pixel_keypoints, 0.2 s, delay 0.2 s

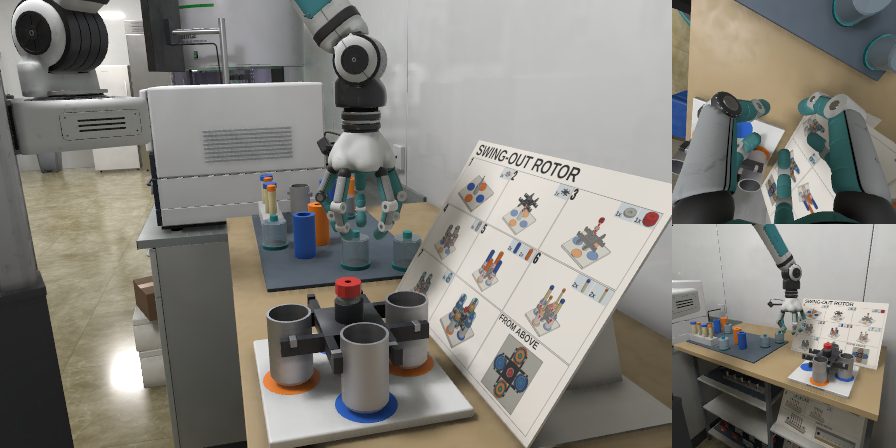R 42 2 849, 2 96 26, 95 6 -30, 63, tips 0 -40 146, 38 -12 147, 23 31 146, -23 32 147, -37 -12 147. Base. Camera 376, -3 -96 -27

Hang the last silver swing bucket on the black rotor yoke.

R508377611487476608532480607t500500500i500500500m500500500r500500500l500500500
